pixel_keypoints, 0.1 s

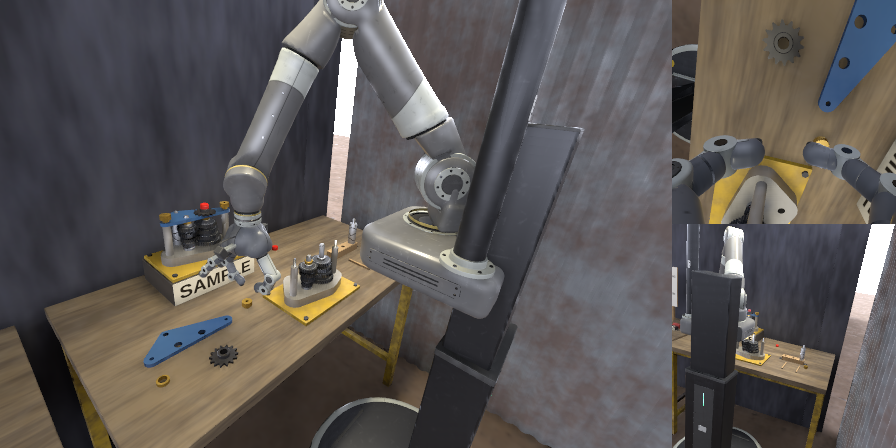R -217 157 761, -9 92 38, -90 -24 38, 34, tips 0 -30 158, 30 124 157, 0 28 161, -30 124 157. Base. Camera 589, 9 -92 -37

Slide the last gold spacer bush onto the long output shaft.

R391551449401621455385612448t500499500i500500500m500499500r500500500
